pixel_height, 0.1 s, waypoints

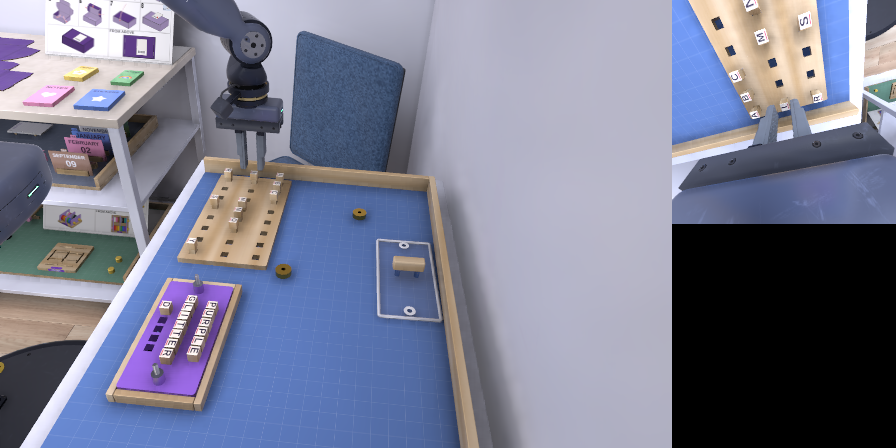R -133 448 782, 0 100 -1, -100 0 8, 21. Base. Camera 518, 3 60 80, 100 -5 0

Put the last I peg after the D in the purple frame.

R252162069501500500500 B500500500
